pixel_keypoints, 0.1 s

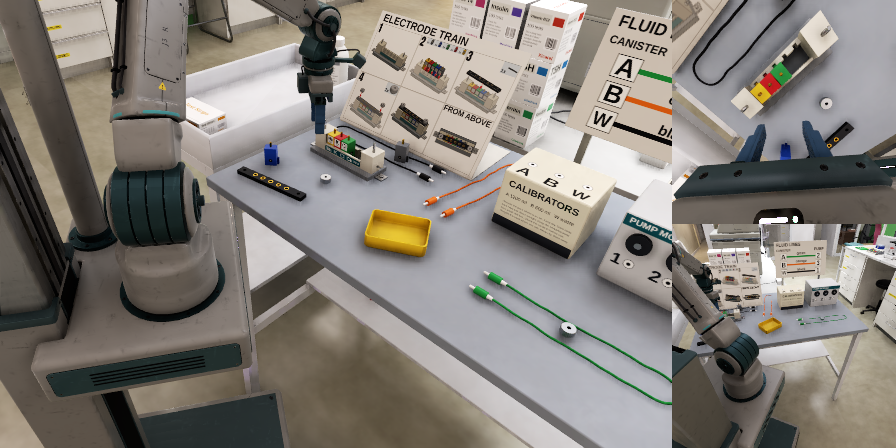R -42 -233 1139, -4 78 63, 17 62 -77, 52. Base. Camera 637, 4 -78 -62

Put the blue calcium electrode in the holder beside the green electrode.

R466272496458338492474357501 B500500500
